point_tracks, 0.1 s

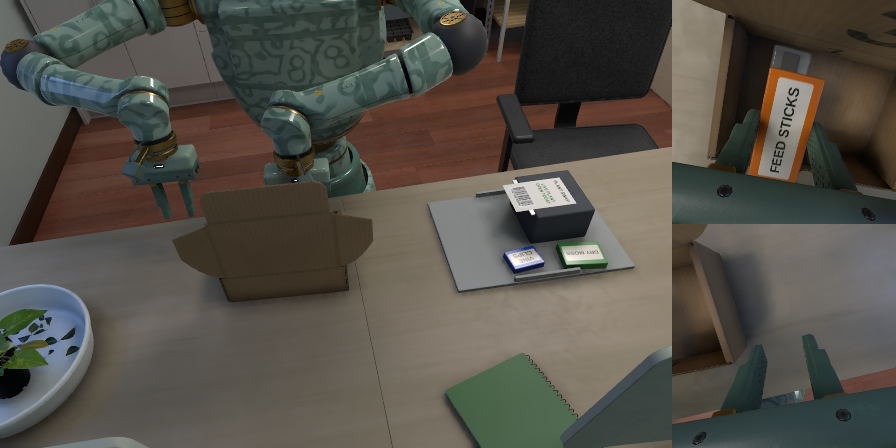R -295 -26 938, 9 81 58, -99 10 1, 34. L -58 -1 927, 8 81 58, -100 10 1, 44. Base. Camera 1510, -8 -70 -71
0: (158.9, 151.9, 0.869)
1: (192.2, 207.5, 0.938)
2: (163.6, 210.5, 0.938)
10: (295.0, 165.5, 0.857)
11: (286.3, 223.9, 0.927)
12: (320.6, 220.5, 0.927)
base: (0.000, 0.000, 0.000)

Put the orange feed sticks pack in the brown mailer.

0: (158.9, 151.9, 0.869)
1: (192.2, 207.5, 0.938)
2: (163.6, 210.5, 0.939)
10: (295.0, 166.3, 0.857)
11: (287.1, 224.6, 0.927)
12: (319.8, 221.4, 0.926)
base: (0.000, 0.000, -0.001)
